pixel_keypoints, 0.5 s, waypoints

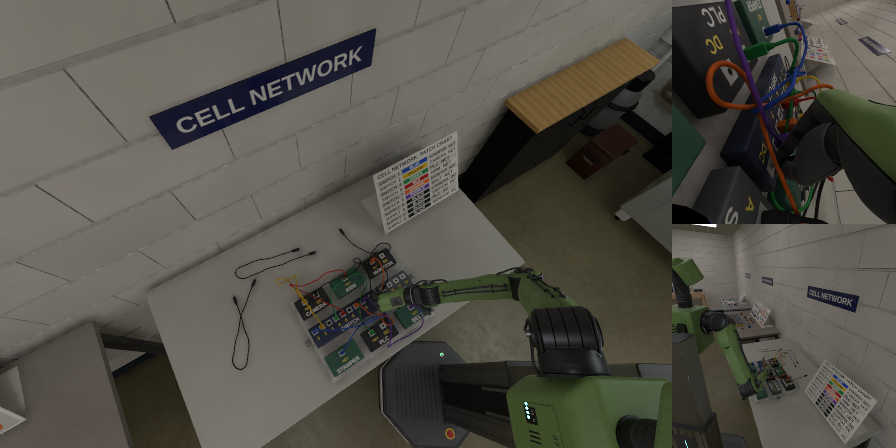R 145 277 1204, -48 -7 88, -83 38 -42, 0, tips 5 42 123, 16 59 127, 7 45 63, -10 44 56. Base. Camera 2116, 2 -42 -91

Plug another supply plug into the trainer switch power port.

R557621507540605507536609507t514532483i508457477m500500500r500500500
